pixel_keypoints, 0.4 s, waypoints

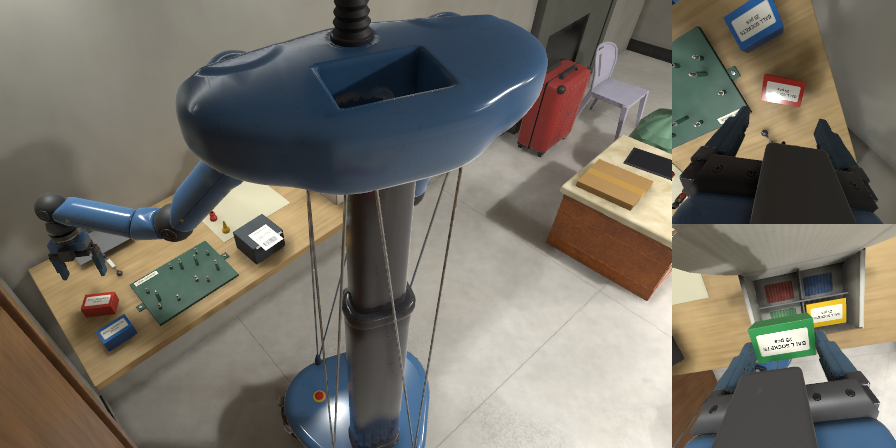R 30 -223 1661, -8 59 80, 74 -50 44, 85. L -706 135 1374, 6 79 61, -99 11 -5, 94. Base. Camera 2049, -4 -71 -70

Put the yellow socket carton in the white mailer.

R510369512498419510519401507 L233521500229573500270566500
